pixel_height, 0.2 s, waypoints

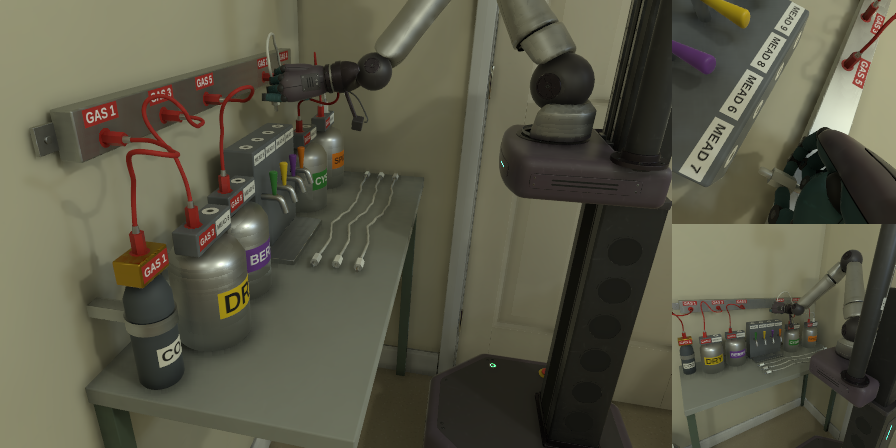R -143 201 1133, -70 22 67, -70 -2 -72, 3, tips 18 35 106, 18 61 107, 6 46 62, -10 44 55, -22 42 51. Base. Camera 508, 0 41 91, 100 0 0

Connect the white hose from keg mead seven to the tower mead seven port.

R272105283501499499497t500509496i502491495m500500500r500499500l500500500 B500500500
